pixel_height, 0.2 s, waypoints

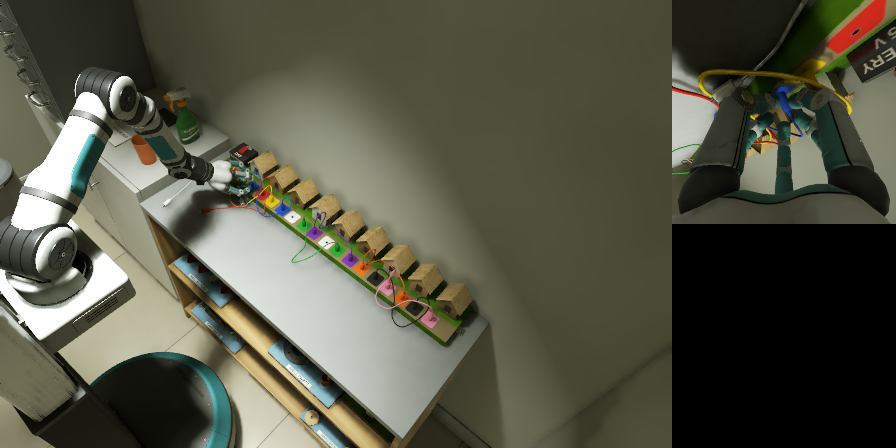R -245 1143 1128, 69 62 36, 54 -78 32, 27, tips 0 -22 147, 20 -6 147, 13 17 146, -12 18 146, -21 -7 147. Base. Camera 1203, 4 77 64, 100 -6 0

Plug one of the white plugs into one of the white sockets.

R235181076492496498501t500500500i500500500m500500500r500500500l500500500 B500500500
